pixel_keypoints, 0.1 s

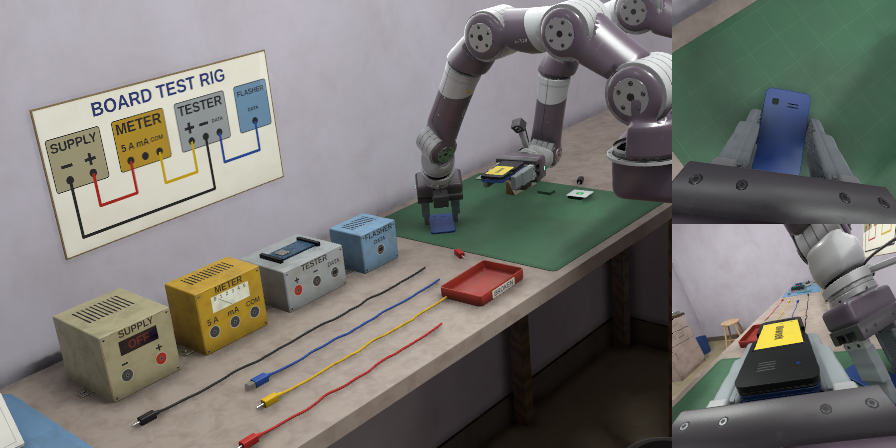R 346 -91 1882, -57 33 -75, -81 -10 58, 53. L 230 -18 1969, 13 63 76, 99 -10 -8, 52. Base. Camera 686, -12 -93 -33

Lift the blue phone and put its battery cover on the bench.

R687410500677436502650432499 L601433500623485500583491501
